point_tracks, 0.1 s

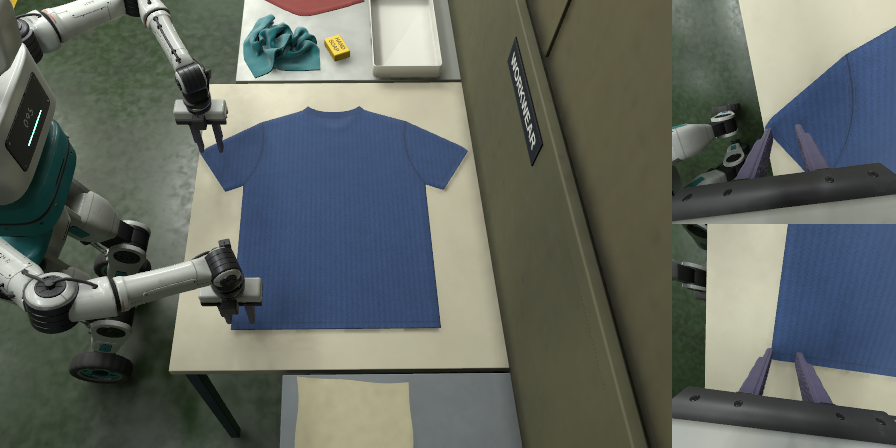R -223 217 1360, 0 52 86, 100 -1 1, 42. L -347 -214 1622, 0 52 85, 100 -1 0, 42. Base. Camera 1310, 0 -52 -85
0: (231.8, 295.0, 1.257)
1: (226.1, 316.4, 1.359)
2: (252.7, 316.1, 1.360)
10: (201.6, 116.7, 1.519)
11: (221.3, 145.8, 1.622)
12: (198.9, 146.0, 1.622)
base: (0.000, 0.000, 0.000)

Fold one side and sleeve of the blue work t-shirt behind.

0: (231.9, 295.4, 1.259)
1: (226.2, 316.7, 1.361)
2: (252.8, 316.4, 1.362)
10: (202.1, 117.1, 1.521)
11: (221.8, 146.1, 1.624)
12: (199.5, 146.3, 1.624)
